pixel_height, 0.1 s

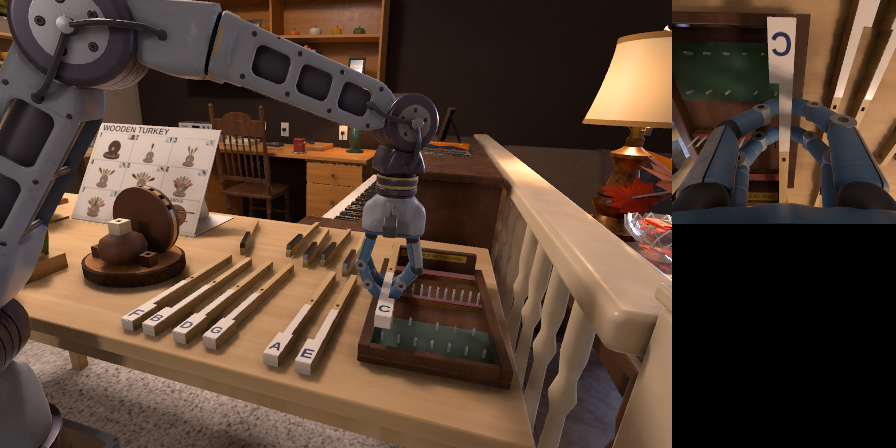R 92 271 527, 0 100 1, -98 0 20, 8, tips 18 -10 147, 18 14 147, -18 12 146, -18 -12 146. Camera 344, 1 31 95, 100 -3 0

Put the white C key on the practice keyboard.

R386288064500500500492t500512495i500482493m500484493r500515493
